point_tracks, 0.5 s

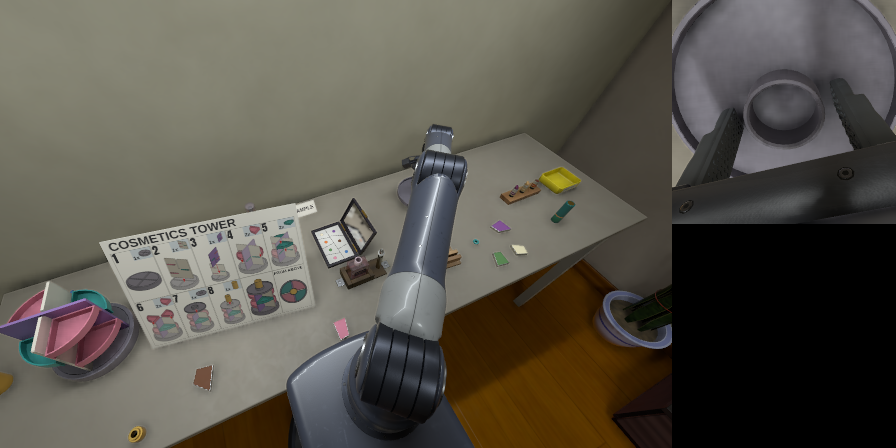R 308 -121 1029, 0 62 78, -43 -71 56, 70. Base. Camera 760, 0 -62 -78
0: (428.8, 163.6, 0.936)
1: (427.8, 197.8, 1.004)
2: (412.9, 181.9, 1.055)
base: (0.000, 0.000, 0.000)

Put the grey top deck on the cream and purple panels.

0: (428.6, 163.6, 0.936)
1: (425.3, 195.3, 1.012)
2: (414.9, 184.3, 1.047)
